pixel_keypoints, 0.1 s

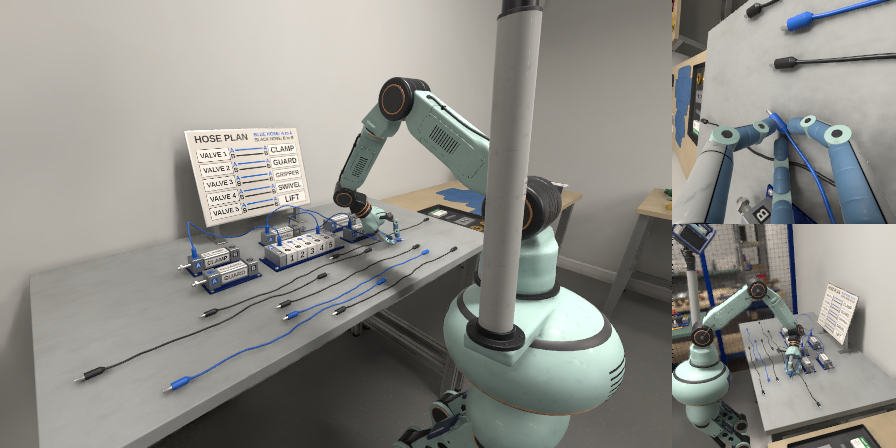R 200 51 1161, 68 61 41, -69 71 10, 17, tips 0 -18 147, 15 5 145, -15 5 145. Base. Camera 1321, 3 -93 -36

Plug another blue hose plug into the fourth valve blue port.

R534491502560514501550528502t500501499i502508502m498508502 B500500500
